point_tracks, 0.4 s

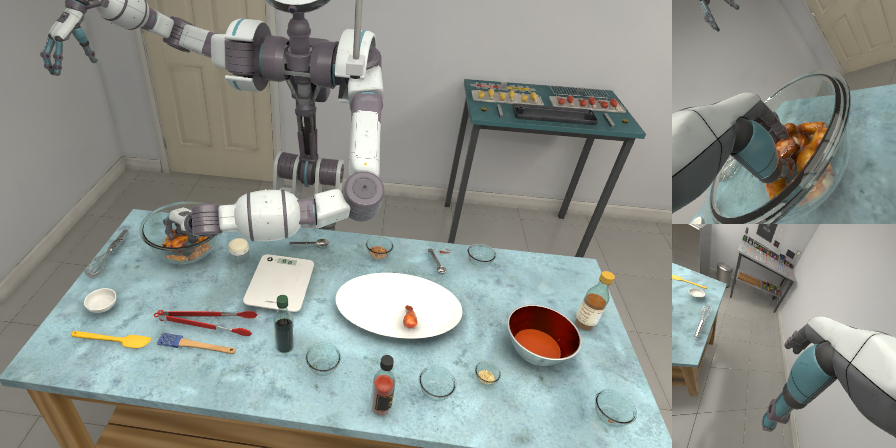R -878 -537 1664, -3 80 60, -54 49 -68, 119, tips 21 -14 152, 30 130 154, 6 130 155. L -489 53 1572, -32 67 67, 65 67 -35, 33, tips 21 -31 152, 30 -79 154, 6 -90 154. Base. Camera 1060, 3 -79 -61
0: (62.8, 25.8, 1.592)
1: (91.6, 57.4, 1.712)
2: (54.4, 68.8, 1.617)
3: (0.021, -0.014, 0.152)
4: (0.030, 0.130, 0.154)
5: (0.006, 0.130, 0.155)
10: (185.3, 214.0, 1.491)
11: (185.3, 245.5, 1.562)
12: (176.2, 234.0, 1.581)
13: (0.021, -0.031, 0.152)
14: (0.030, -0.079, 0.154)
15: (0.006, -0.090, 0.154)
base: (0.000, 0.000, 0.000)

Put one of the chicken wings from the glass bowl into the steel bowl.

0: (62.8, 25.8, 1.592)
1: (91.7, 57.4, 1.712)
2: (54.4, 68.8, 1.617)
10: (180.7, 194.5, 1.450)
11: (182.5, 227.3, 1.522)
12: (175.8, 219.9, 1.537)
13: (0.022, -0.038, 0.151)
14: (0.030, -0.073, 0.153)
15: (0.006, -0.088, 0.154)
